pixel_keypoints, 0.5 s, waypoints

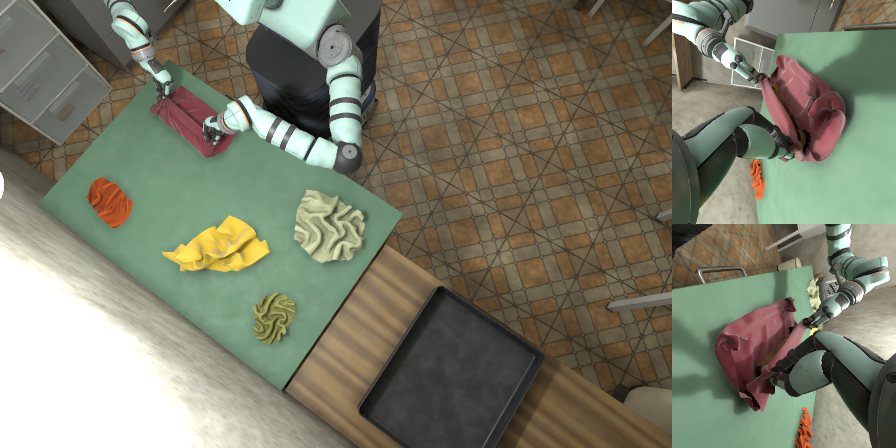R -519 -385 1327, -26 60 76, 82 55 -15, 0, tips 14 31 104, 18 40 105, 4 35 104. L -356 -242 1297, -26 59 76, 82 55 -15, 0, tips 10 -38 105, 18 -40 105, 2 -42 107. Base. Camera 1245, -1 -25 -97

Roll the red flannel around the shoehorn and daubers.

R330255511328305509333310509t504530483i495477486m500493495 L385327509385379506377371507t508463479i497522487m503516490
